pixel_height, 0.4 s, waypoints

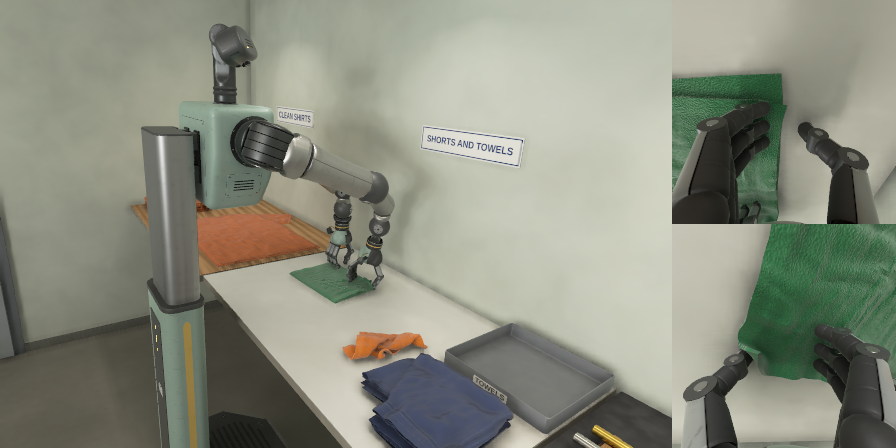R 137 695 1519, -18 98 9, -87 -20 45, 69, tips 0 -44 145, 23 43 147, 0 43 147, -23 43 147. L 52 697 1707, 1 100 1, 83 -1 56, 32, tips 0 26 145, 23 -24 147, 0 -24 146, -23 -24 146. Base. Camera 722, 1 30 95, 100 -5 0

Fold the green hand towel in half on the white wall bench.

R362280025500500501503t500497500i500500500m500500500r500500500 L339261024500500500501t500500500i500501500m500499500r500499501 B500500500
